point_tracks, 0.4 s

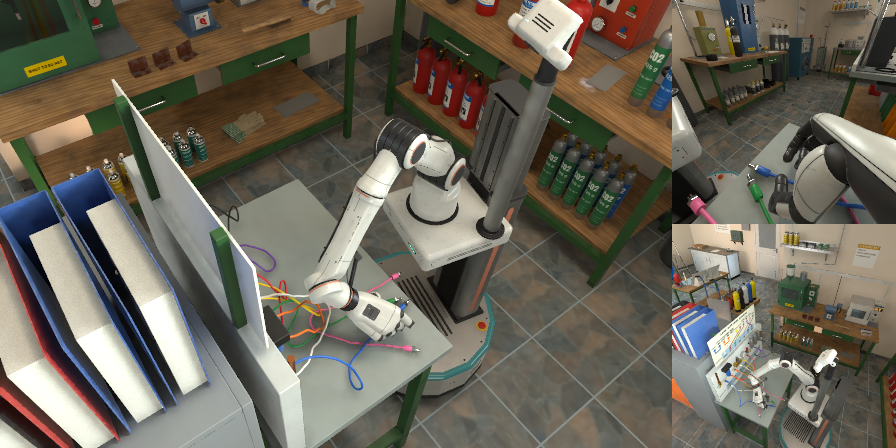R 169 258 1579, 33 20 92, 78 48 -39, 11, tips 25 43 154, 25 90 157, 9 61 105, -14 57 94, -30 56 84. Base. Camera 1409, 1 -64 -77
0: (382.5, 309.3, 1.468)
1: (388.5, 308.5, 1.585)
2: (397.3, 314.4, 1.573)
3: (0.025, 0.043, 0.154)
4: (0.025, 0.090, 0.157)
5: (0.009, 0.061, 0.105)
6: (-0.014, 0.057, 0.094)
7: (-0.030, 0.056, 0.084)
base: (0.000, 0.000, 0.000)

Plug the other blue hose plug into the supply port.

0: (384.7, 308.2, 1.478)
1: (391.1, 308.1, 1.593)
2: (398.0, 312.6, 1.584)
3: (0.025, 0.048, 0.154)
4: (0.026, 0.085, 0.157)
5: (0.009, 0.062, 0.105)
6: (-0.014, 0.057, 0.093)
7: (-0.029, 0.056, 0.084)
